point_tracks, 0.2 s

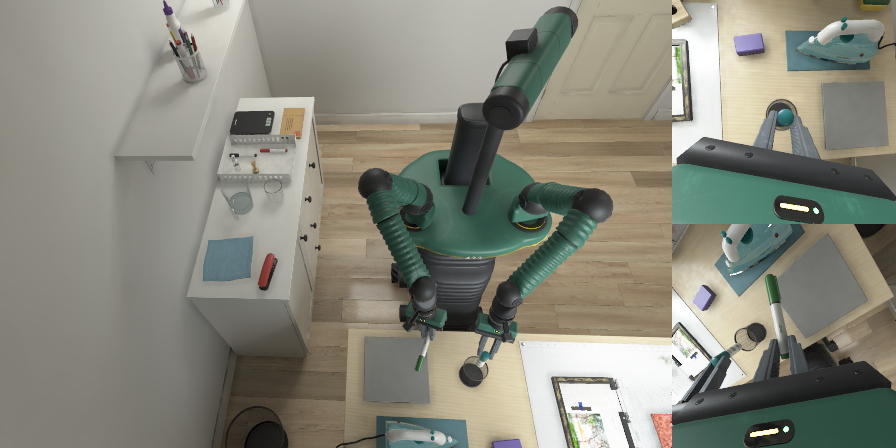R 288 344 1337, 21 66 72, -86 -23 46, 16. L 470 404 1343, -5 80 59, -95 -23 23, 24. Base. Camera 1544, -7 -56 -83
0: (424.9, 313.9, 1.250)
1: (432.8, 335.1, 1.328)
2: (421.9, 331.2, 1.345)
10: (495.1, 326.6, 1.272)
11: (477.6, 349.8, 1.348)
12: (491.9, 353.9, 1.338)
base: (0.000, 0.000, 0.000)

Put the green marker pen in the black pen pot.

0: (424.4, 314.4, 1.249)
1: (430.4, 334.3, 1.331)
2: (424.2, 331.9, 1.341)
10: (492.3, 327.7, 1.277)
11: (479.4, 352.3, 1.349)
12: (485.9, 354.1, 1.344)
